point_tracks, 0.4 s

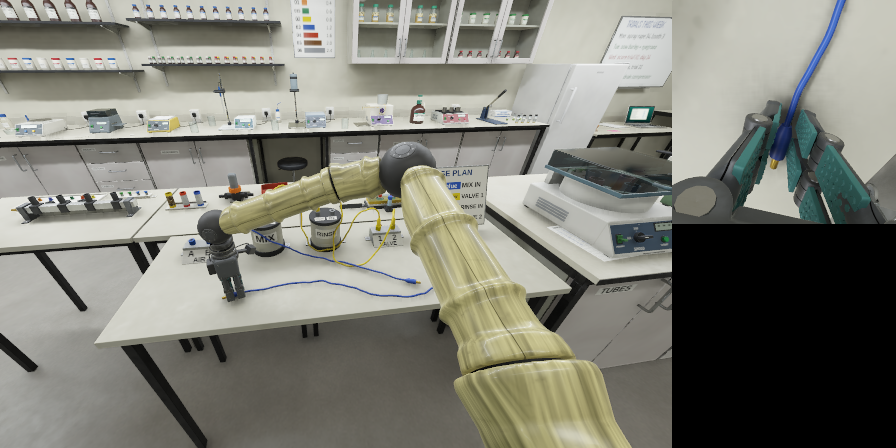R -305 203 768, 0 85 52, 39 48 -78, 18. Base. Head -20 32. Camera 600, 0 -85 -53
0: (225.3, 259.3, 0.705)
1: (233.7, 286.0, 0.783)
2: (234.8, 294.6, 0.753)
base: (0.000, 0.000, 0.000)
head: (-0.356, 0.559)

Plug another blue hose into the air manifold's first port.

0: (225.0, 257.8, 0.703)
1: (233.7, 286.6, 0.774)
2: (234.3, 291.1, 0.758)
head: (-0.355, 0.560)
